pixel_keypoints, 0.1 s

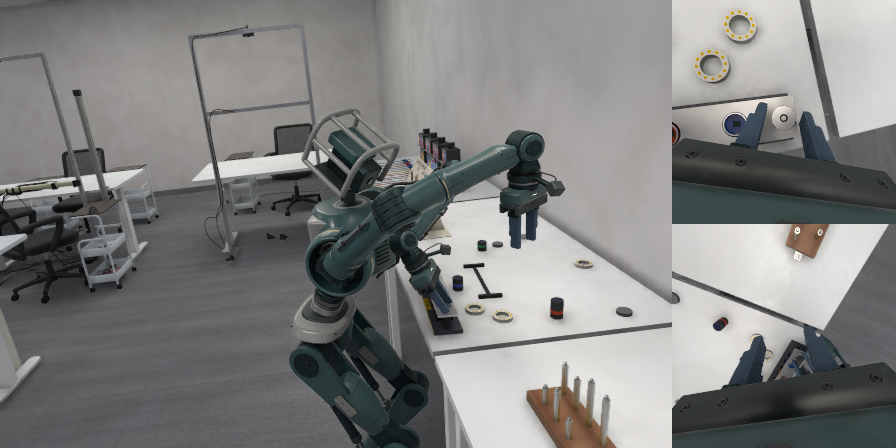R 417 33 1073, 12 94 33, -78 29 -55, 49. L 301 220 1321, 57 82 9, -35 34 -87, 42. Base. Camera 747, -11 -94 -32

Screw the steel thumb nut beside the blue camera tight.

R685443500 L587565497606627500610611500
